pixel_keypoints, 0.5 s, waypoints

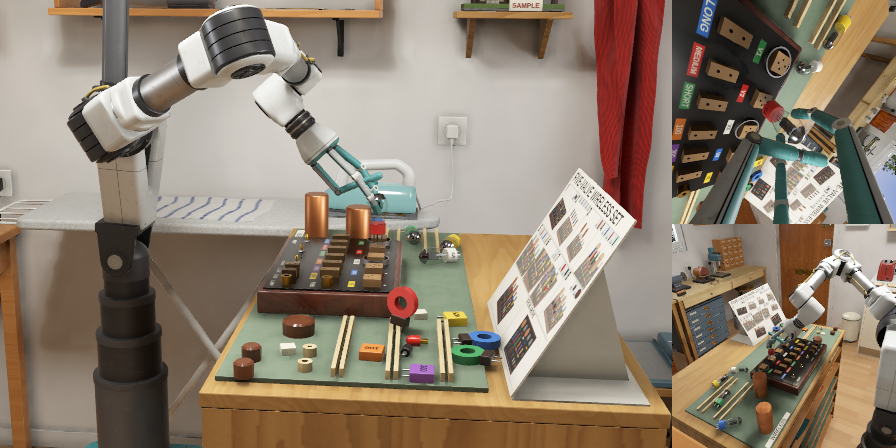R 73 -34 1774, 66 75 8, 74 -63 -25, 53, tips 0 53 155, 21 6 204, -22 7 204. Base. Camera 527, 1 -97 -23

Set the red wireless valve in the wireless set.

R496412501525492500546465502t500500500i478496494m523495494 B500500500
